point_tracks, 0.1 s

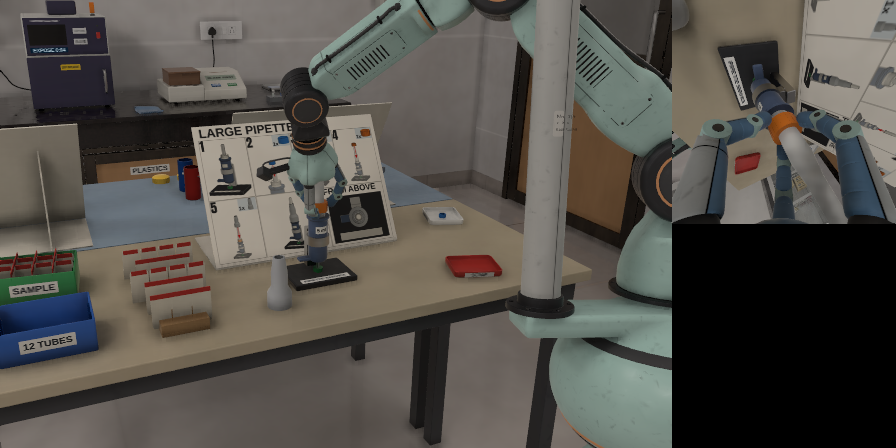R -36 -39 1262, 7 67 74, 16 -74 66, 34, tips 0 -25 146, 21 13 147, -22 12 147. Base. Camera 555, 1 -94 -35
0: (310.6, 156.1, 1.173)
1: (313.8, 213.1, 1.244)
2: (318.9, 192.9, 1.279)
3: (0.000, -0.025, 0.146)
4: (0.021, 0.013, 0.147)
5: (-0.022, 0.012, 0.147)
base: (0.000, 0.000, 0.000)

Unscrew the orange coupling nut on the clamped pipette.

0: (322.9, 156.4, 1.173)
1: (319.1, 210.3, 1.249)
2: (316.5, 195.5, 1.274)
3: (0.000, -0.017, 0.144)
4: (0.010, 0.006, 0.142)
5: (-0.009, 0.005, 0.142)
